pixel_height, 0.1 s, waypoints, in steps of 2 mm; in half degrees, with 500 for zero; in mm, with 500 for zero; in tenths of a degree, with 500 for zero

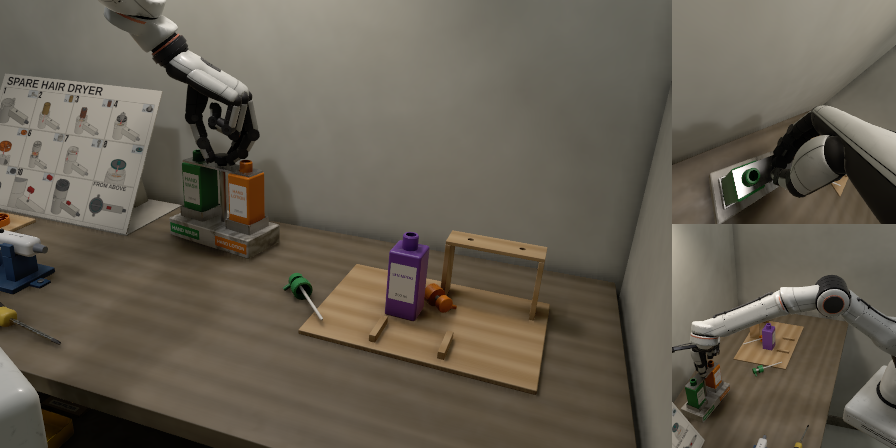R -205 307 1102, -1 100 1, 98 1 18, 19, tips 21 46 177, 34 86 179, 8 86 177, -15 61 79, -31 60 72. Base. Camera 1306, 1 37 93, 100 -4 0

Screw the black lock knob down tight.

R220152499499541500486t504512497i499493498m500495498r500501500l501499501 B500500500
